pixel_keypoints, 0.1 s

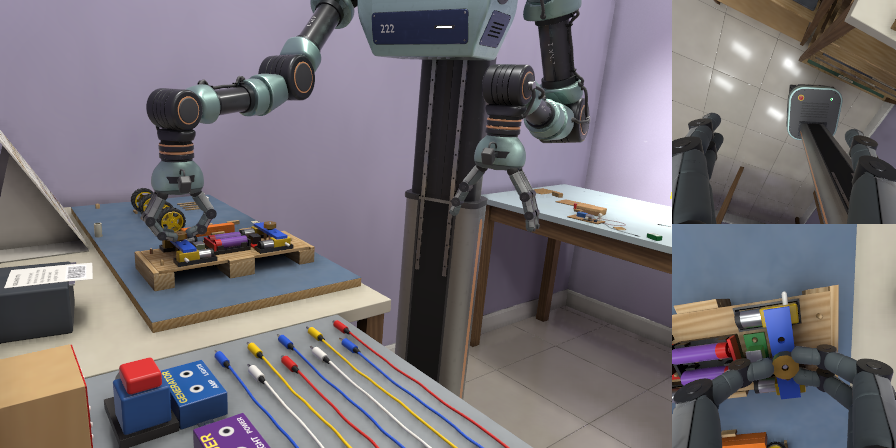R -286 27 964, -4 96 27, -88 10 -47, 16, tips 0 -18 129, 12 15 130, -12 16 130. L 292 -17 974, -4 96 26, -81 -19 56, 126, tips 0 75 145, 12 -74 147, -12 -74 147. Base. Camera 379, 4 -96 -27

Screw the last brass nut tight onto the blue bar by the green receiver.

R342424500350520490338519508t500510494i500492497m500492496 L662389500618475500694496500 B500500500
